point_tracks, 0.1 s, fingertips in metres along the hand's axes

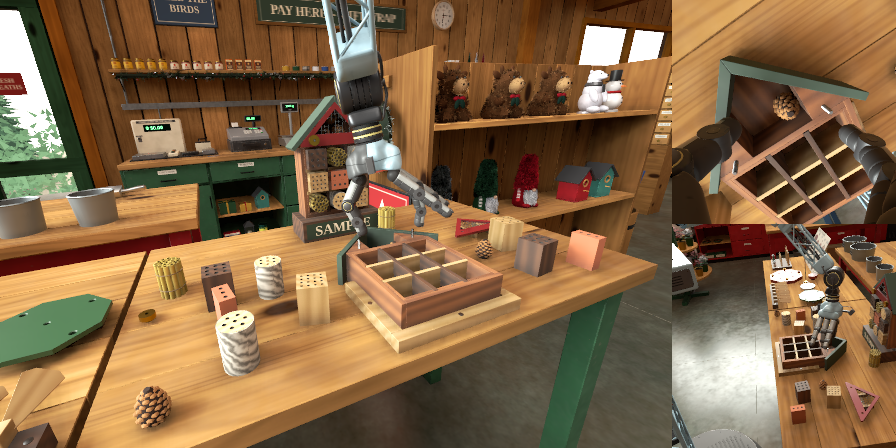R 109 -3 673, 24 93 28, 95 -16 -27, 102, tips 0 -56 176, 30 125 157, 0 69 178, -30 125 157. Base. Camera 325, -5 -94 -33
0: (373.9, 167.6, 0.639)
1: (358.1, 225.9, 0.690)
2: (413.4, 216.8, 0.657)
3 thumb: (0.000, -0.056, 0.176)
4 index: (0.030, 0.125, 0.157)
5 middle: (0.000, 0.069, 0.178)
6 ring: (-0.030, 0.125, 0.157)
base: (0.000, 0.000, 0.000)

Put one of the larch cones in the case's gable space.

0: (379.0, 151.2, 0.630)
1: (363.1, 213.3, 0.669)
2: (419.5, 199.8, 0.655)
3 thumb: (0.000, -0.061, 0.176)
5 middle: (0.000, 0.054, 0.179)
